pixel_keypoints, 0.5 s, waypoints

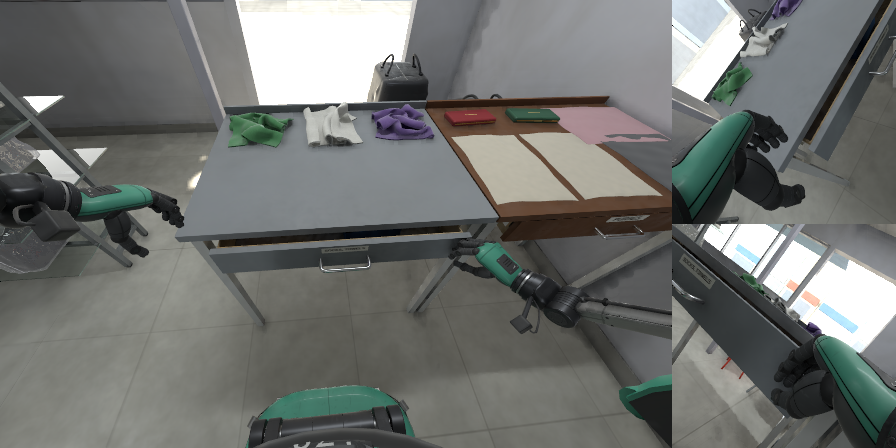R 319 94 629, -37 11 92, -44 -90 -7, 8, tips 15 35 124, 21 58 125, 4 59 125, -13 59 122, -27 61 109. L -331 21 445, -1 63 77, -42 70 -58, 60, tips 15 -10 125, 21 -84 125, 4 -84 125, -12 -85 121, -28 -87 109. Base. Head -5 42. Camera 1266, 1 -63 -77

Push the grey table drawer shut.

R671560458627571467618542464t500483500i500517500m500517500r500520500l500515500 L279443502304541497342491505t500500500i500500500m500500500r500500500l500500500 B499500500 E500501
